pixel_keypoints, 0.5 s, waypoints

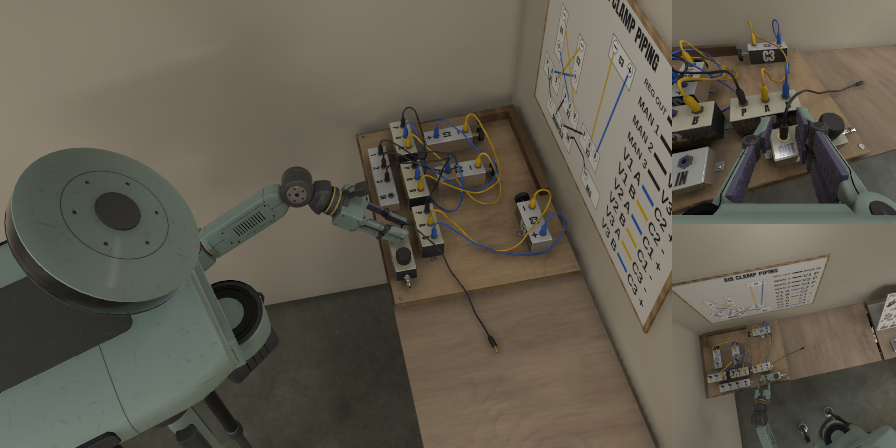R 136 7 1524, 89 35 27, -12 78 -61, 30. Base. Camera 1326, -12 -59 -80

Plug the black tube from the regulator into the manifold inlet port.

R502466466551480473551506472 B500500500
